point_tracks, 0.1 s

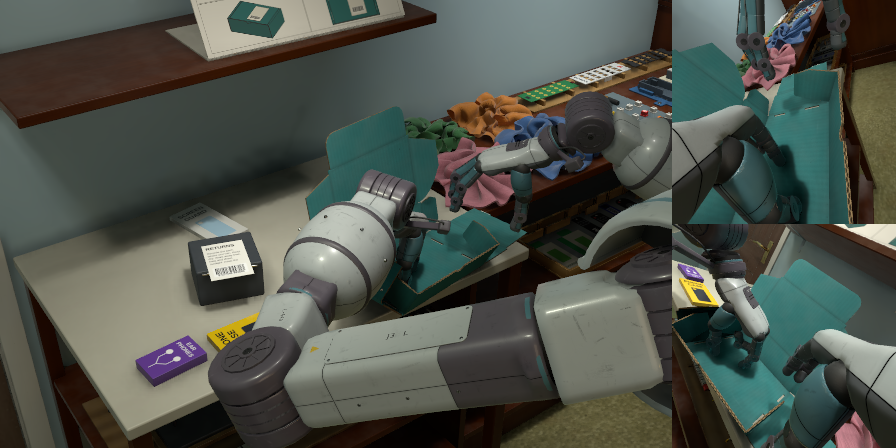R 283 -23 1596, -18 82 55, -92 -34 20, 96, tips 22 1 154, 30 117 155, 6 117 155. L 134 92 1582, 1 85 53, -28 51 -81, 28, tips 22 -25 153, 22 -92 154, 9 -55 93. Base. Camera 1732, -2 -85 -52
0: (504.5, 155.7, 1.530)
1: (515.9, 221.3, 1.584)
2: (456.7, 200.7, 1.608)
3: (0.022, 0.001, 0.154)
4: (0.030, 0.117, 0.155)
5: (0.006, 0.117, 0.155)
10: (409.8, 217.4, 1.518)
11: (404.8, 279.8, 1.562)
12: (410.2, 265.2, 1.601)
13: (0.022, -0.025, 0.153)
14: (0.022, -0.092, 0.154)
15: (0.009, -0.055, 0.093)
base: (0.000, 0.000, 0.000)

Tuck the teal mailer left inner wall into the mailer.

0: (505.2, 139.2, 1.576)
1: (515.9, 203.2, 1.629)
2: (459.3, 187.3, 1.643)
3: (0.022, 0.003, 0.154)
4: (0.030, 0.114, 0.155)
5: (0.006, 0.112, 0.155)
10: (409.1, 220.7, 1.522)
11: (403.9, 283.3, 1.565)
12: (409.7, 268.0, 1.606)
13: (0.018, -0.024, 0.154)
14: (0.021, -0.096, 0.155)
15: (0.008, -0.055, 0.093)
